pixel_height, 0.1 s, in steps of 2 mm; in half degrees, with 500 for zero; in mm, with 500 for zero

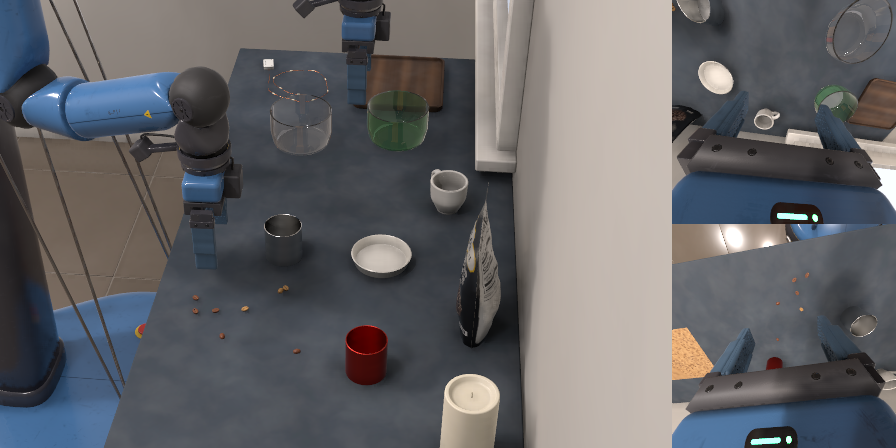R -171 952 1200, 0 100 0, 6 0 100, 89. L 36 905 1543, 0 100 0, 10 0 100, 94. Camera 1882, 0 61 79, 100 0 0

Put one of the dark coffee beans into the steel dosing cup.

R211256443500484500460 L359078489
